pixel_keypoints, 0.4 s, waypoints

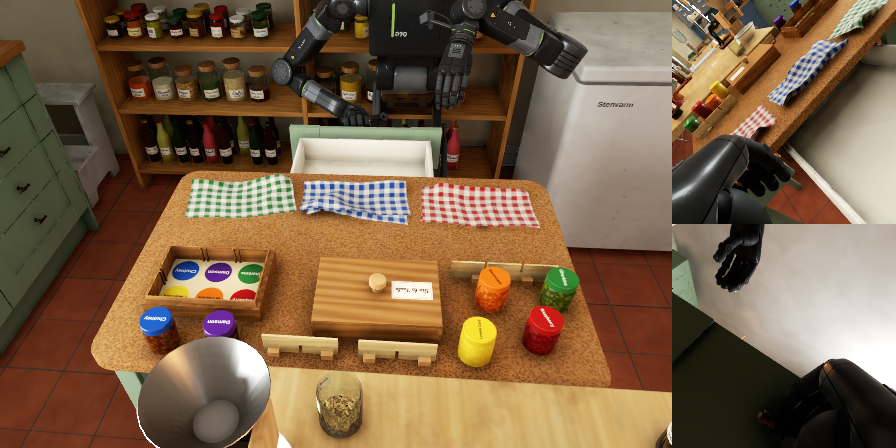R 87 -245 1534, 8 87 -48, -1 -48 -88, 2, tips 14 40 123, 21 58 124, 4 55 123, -12 56 122, -28 58 109. L 278 -321 1317, 1 80 59, 36 -55 75, 55, tips 15 -12 125, 21 -82 126, 4 -82 126, -13 -83 121, -27 -85 109. Base. Camera 1590, -3 -75 -66

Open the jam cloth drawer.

R524330500528380503528371498t500499500i500501500m500501500r500501500l500500500 L612242500609304500603321500t500500500i500500500m500500500r500500500l500500500
